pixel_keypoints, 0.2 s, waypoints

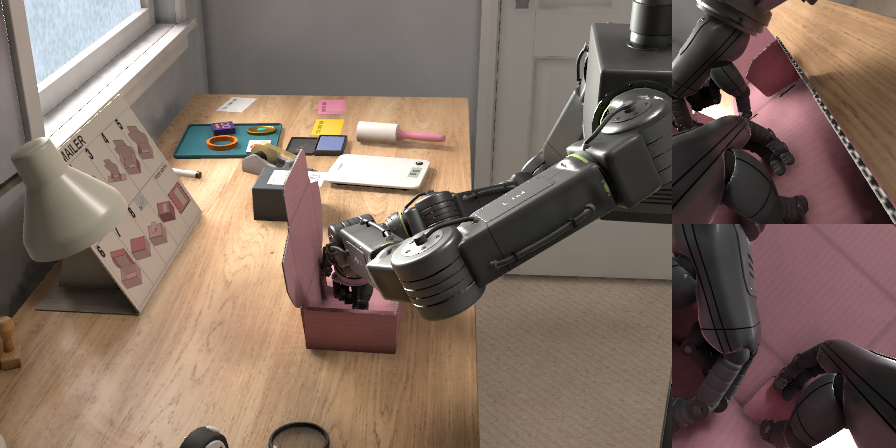R 6 88 1668, -49 79 36, -87 -44 -22, 27, tips 13 19 104, 19 60 105, 5 57 105, -8 34 55, -18 33 50. L 42 155 1603, 2 94 35, 3 35 -94, 29, tips 12 -19 104, 20 -61 105, 5 -59 105, -8 -34 56, -18 -33 50. Base. Camera 1590, -2 -90 -43

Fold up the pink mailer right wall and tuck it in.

R535488505516581504490565501t500500500i500499500m500509502r500500499l500500500 L524547504526658500524637503t500500500i503490502m500498500r500500499l500500500 B500500500
